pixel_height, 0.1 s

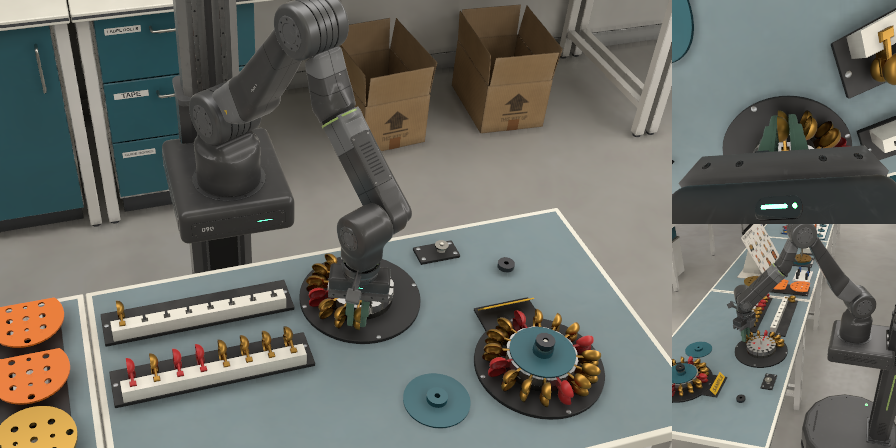R 81 1285 1214, 0 100 -1, -100 0 9, 14. Base. Camera 1313, 2 65 76, 100 -3 0

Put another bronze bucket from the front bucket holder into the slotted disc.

R356320023499500500486
